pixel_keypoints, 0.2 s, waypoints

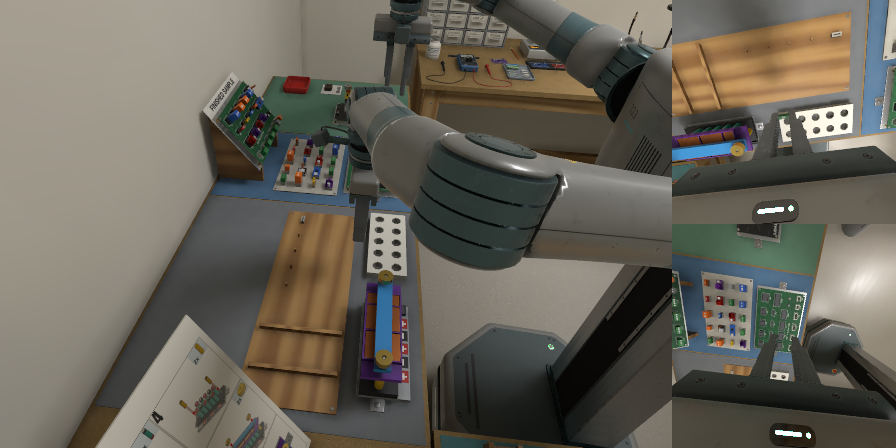R 147 -339 1038, -3 75 66, 99 10 -6, 28. L 47 14 823, -4 74 67, 11 -66 74, 18. Base. Camera 669, 3 -75 -67

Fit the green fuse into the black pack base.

R564223500548296500567298500 L556458431548525435548542441 B500500500
